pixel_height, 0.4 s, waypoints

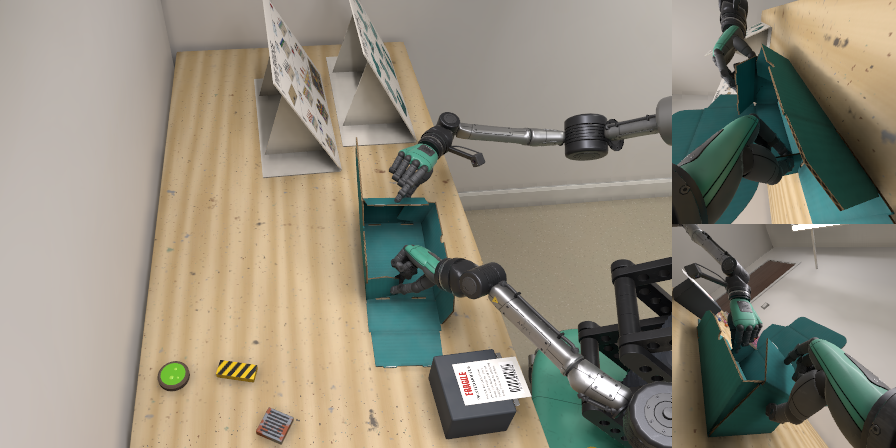R 155 912 929, -52 62 -59, -21 -76 -61, 44, tips 15 6 124, 15 88 125, 6 43 75, -10 40 66, -21 39 60. L 134 962 739, -67 74 -1, 9 6 -99, 0, tips 16 -38 124, 17 -50 125, 6 -45 62, -10 -43 56, -22 -41 51. Base. Camera 1001, 1 73 68, 100 -2 0

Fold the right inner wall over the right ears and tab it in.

R404197087520510480525t501483500i501519498m500500500r500500500l500500500 L394285035500500499500t506482493i504519491m500500500r500500500l501501500 B500500500
